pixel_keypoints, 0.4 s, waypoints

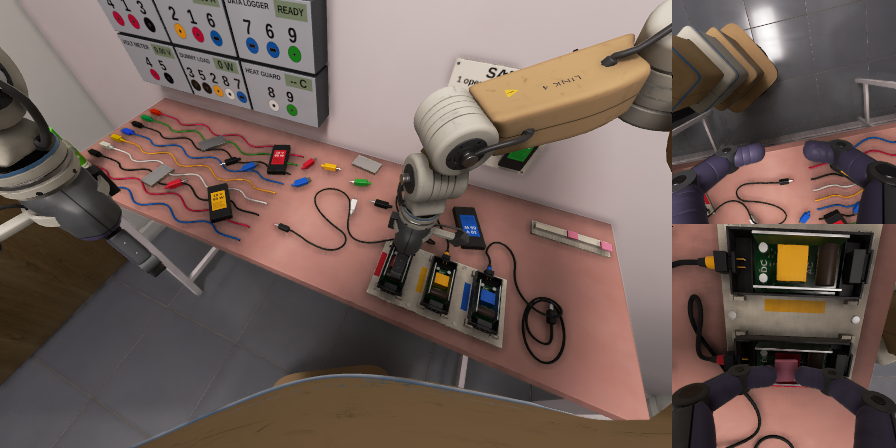R 131 74 548, 0 59 81, -41 74 -53, 14, tips 0 -14 129, 0 17 131. L -260 45 358, 0 58 81, -83 -45 32, 32, tips 0 25 130, 0 -24 131. Base. Head -6 54. Camera 523, 0 -59 -81

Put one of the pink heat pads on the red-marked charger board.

R574505507562548498560560513t500503498i500495498 L236460500297535498318561502t500501500i500499500 B500500500
